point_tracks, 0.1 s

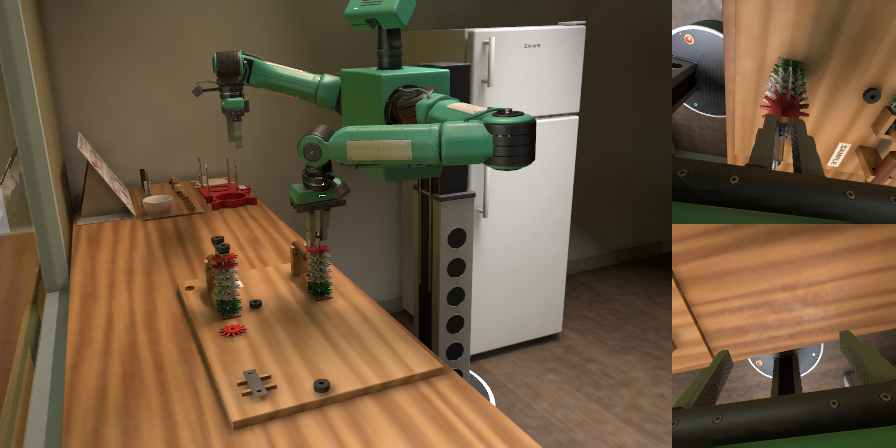R -285 -236 1710, 4 95 30, -32 -27 91, 110. L -40 24 1327, -2 88 47, -92 17 -35, 17. Base. Camera 580, -4 -95 -30
0: (230.5, 96.5, 1.674)
1: (238.5, 143.0, 1.651)
2: (230.5, 136.4, 1.769)
10: (317.1, 184.1, 1.271)
11: (309.0, 235.3, 1.321)
12: (324.6, 232.5, 1.334)
base: (0.000, 0.000, 0.000)

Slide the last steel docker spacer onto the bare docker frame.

0: (230.5, 96.5, 1.674)
1: (238.5, 143.1, 1.651)
2: (230.5, 136.4, 1.769)
10: (317.8, 190.6, 1.275)
11: (306.3, 242.0, 1.323)
12: (327.7, 238.1, 1.340)
